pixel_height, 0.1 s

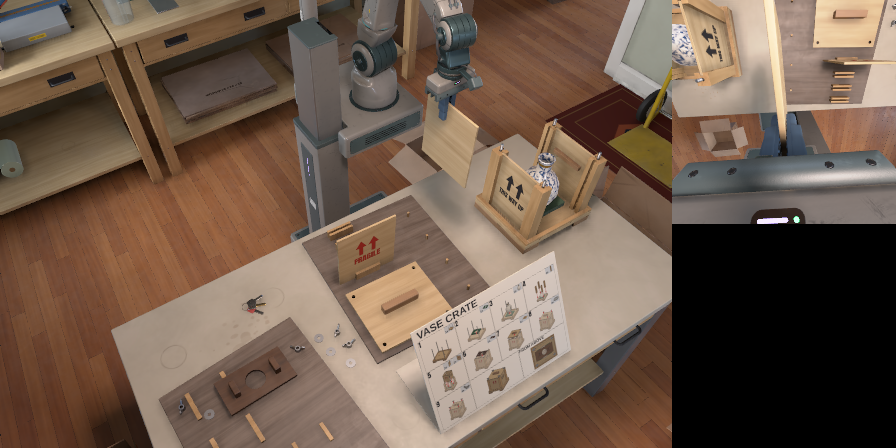R 226 901 1096, -1 100 0, -84 -1 -54, 6. Base. Camera 1361, -4 77 64, 100 5 0

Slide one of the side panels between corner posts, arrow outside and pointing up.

R462111460500472499494 B500500500
